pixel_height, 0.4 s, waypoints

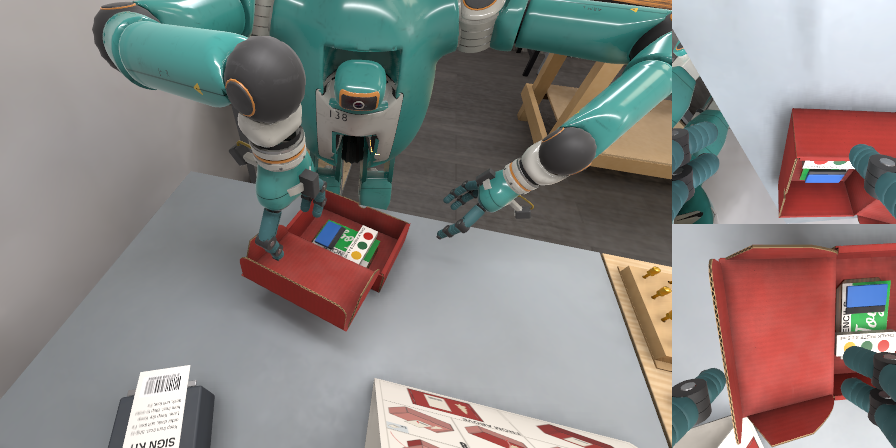R -54 371 293, 3 100 6, 48 -6 88, 77, tips 0 -48 145, 12 47 146, -12 46 146. L 253 493 427, -48 86 16, -42 -7 -90, 87, tips 0 53 146, 12 -51 147, -12 -52 147. Base. Camera 607, 2 78 63, 100 -2 0

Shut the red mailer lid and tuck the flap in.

R285261198500500500499t500500500i500500500m500500500 L448215115499500500505t500503499i500497500m500497500
